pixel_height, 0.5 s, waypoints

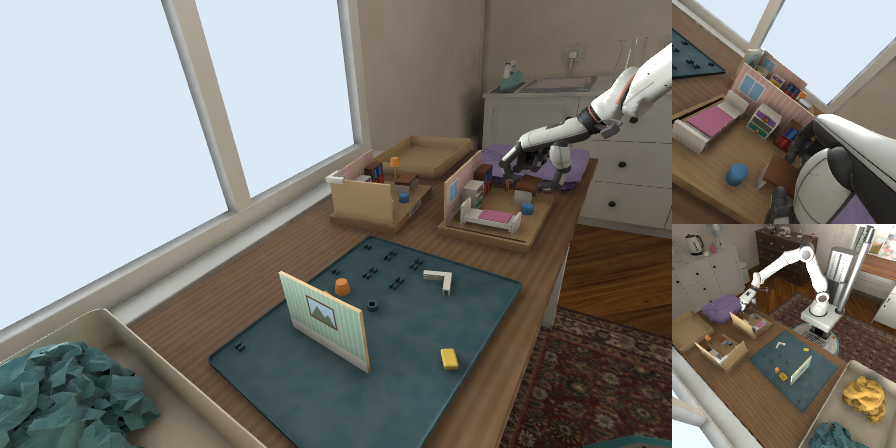R 449 421 859, -13 99 11, -78 -17 61, 25, tips 24 34 155, 24 97 156, 9 63 92, -15 60 82, -31 58 74. Base. Camera 486, -7 47 88, 99 14 0

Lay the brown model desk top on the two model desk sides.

R526186062500500500485t500503499i500497499m500500501r500500500l501500500
